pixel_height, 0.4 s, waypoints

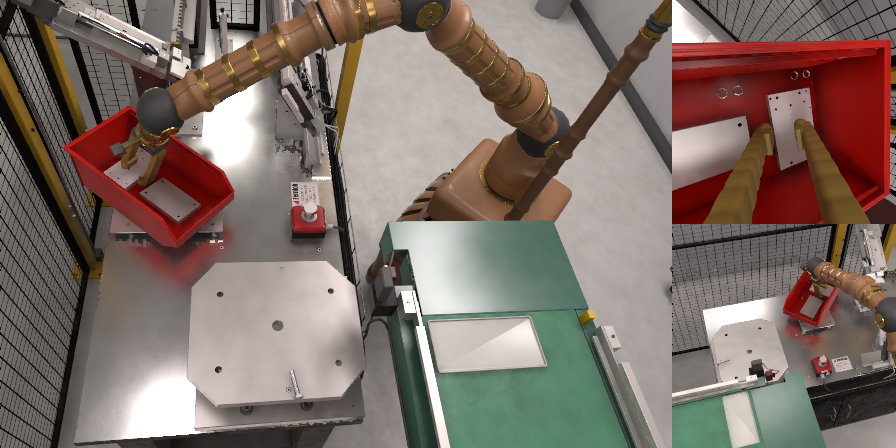R -353 1055 853, -34 90 26, -73 -43 53, 34. Camera 1120, 12 81 57, 99 -14 0

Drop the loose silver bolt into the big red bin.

R157167155499486521500
